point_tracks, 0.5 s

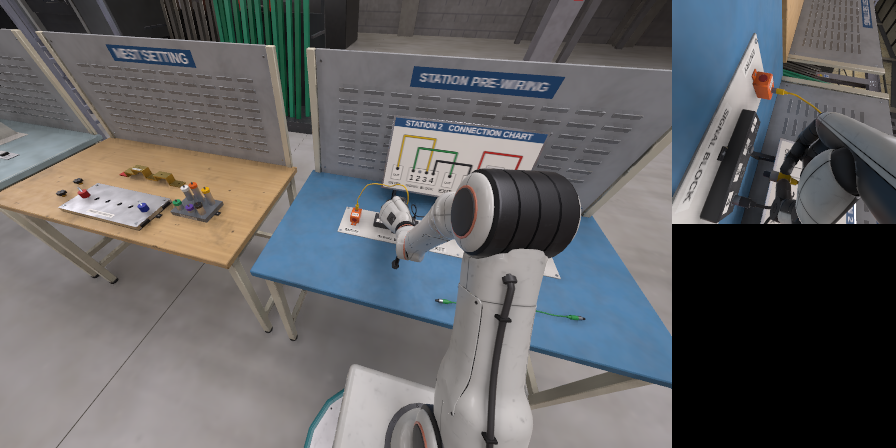R 270 -37 952, 60 -15 79, -70 -58 42, 0, tips 23 51 154, 26 78 156, 9 64 89, -14 61 80, -31 59 72. Base. Camera 780, 0 -69 -72
0: (389.9, 217.7, 0.857)
1: (404.4, 215.1, 0.948)
2: (400.4, 212.3, 0.956)
3: (0.023, 0.051, 0.154)
4: (0.026, 0.078, 0.156)
5: (0.009, 0.064, 0.089)
6: (-0.014, 0.061, 0.080)
7: (-0.031, 0.059, 0.072)
base: (0.000, 0.000, 0.000)

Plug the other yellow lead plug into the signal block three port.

0: (390.1, 213.4, 0.922)
1: (405.3, 211.7, 1.007)
2: (401.5, 209.2, 1.017)
3: (0.028, 0.073, 0.143)
4: (0.031, 0.058, 0.143)
6: (-0.015, 0.061, 0.079)
7: (-0.030, 0.059, 0.073)
